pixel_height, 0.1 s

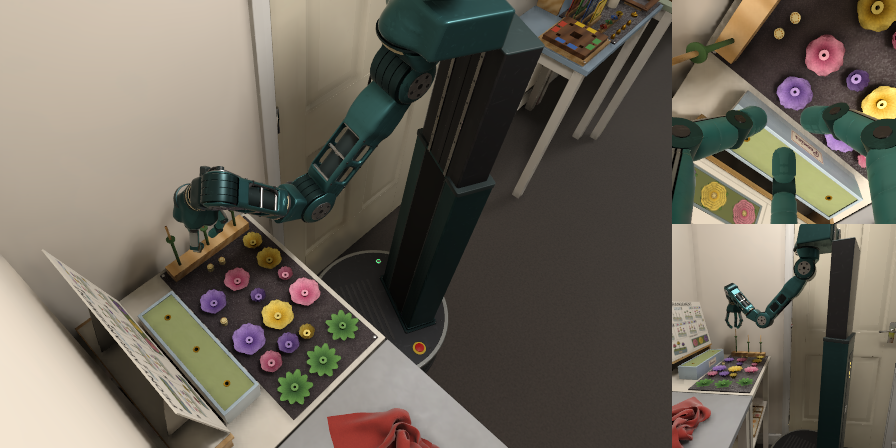R -259 1009 677, -7 100 3, 83 8 -55, 29, tips 0 -23 152, 20 11 152, -20 11 152. Base. Camera 1249, 4 81 58, 100 -5 0

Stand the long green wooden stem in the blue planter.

R192231240500518503501t500500499i500500500m500500500
